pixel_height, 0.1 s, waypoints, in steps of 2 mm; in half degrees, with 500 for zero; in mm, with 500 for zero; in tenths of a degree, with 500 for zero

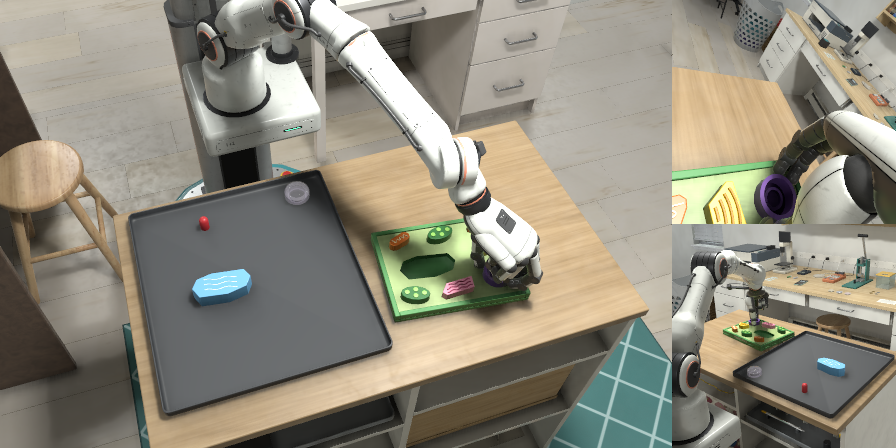R 332 1131 773, -1 100 0, 87 1 -50, 53, tips 22 29 177, 34 104 178, 9 104 178, -14 61 79, -31 59 72. Base. Camera 2040, 0 79 62, 100 0 0

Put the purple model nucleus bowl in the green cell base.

R497268454500500500503t500499500i500501500m500501500r500500500l501500501 B500500500
